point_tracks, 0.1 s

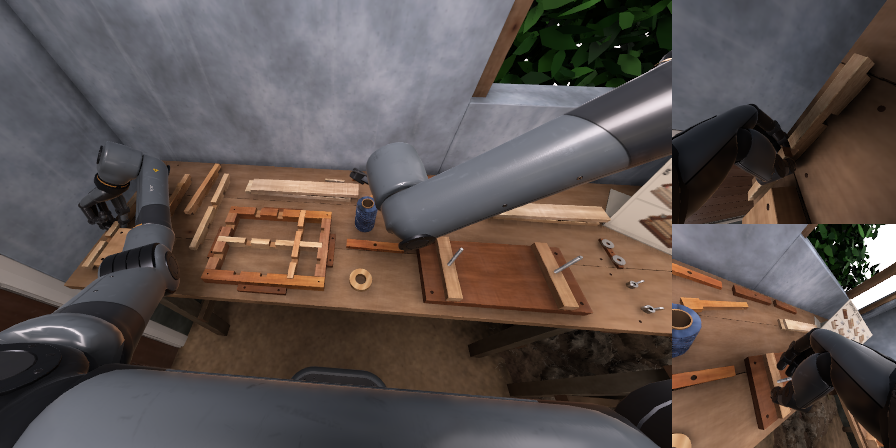R 179 14 509, 12 70 70, 80 -48 34, 26, tips 17 26 123, 25 68 124, 6 68 125, -13 40 67. L -622 2 692, -3 86 51, 100 5 -2, 12, tips 17 -32 123, 25 -60 125, 6 -60 125, -13 -40 66. Base. Head 4 54. Camera 582, 0 -59 -81
0: (428.7, 182.5, 0.425)
1: (412.8, 234.9, 0.502)
2: (427.7, 224.1, 0.517)
3: (0.017, 0.026, 0.123)
4: (0.025, 0.068, 0.124)
5: (0.006, 0.068, 0.125)
6: (-0.013, 0.040, 0.067)
10: (96.5, 183.9, 0.631)
11: (121.8, 224.0, 0.691)
12: (110.8, 223.5, 0.692)
13: (0.017, -0.032, 0.123)
14: (0.025, -0.060, 0.125)
15: (0.006, -0.060, 0.125)
16: (-0.013, -0.040, 0.066)
base: (0.000, 0.000, 0.000)
head: (0.070, 0.943)

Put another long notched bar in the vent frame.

0: (428.7, 182.4, 0.425)
1: (412.7, 234.9, 0.502)
2: (427.7, 224.1, 0.517)
3: (0.016, 0.026, 0.123)
4: (0.026, 0.069, 0.125)
10: (93.8, 181.4, 0.624)
11: (117.4, 222.1, 0.684)
12: (110.5, 221.7, 0.685)
13: (0.019, -0.050, 0.117)
14: (0.024, -0.051, 0.121)
15: (0.006, -0.052, 0.121)
16: (-0.013, -0.040, 0.063)
head: (0.072, 0.942)
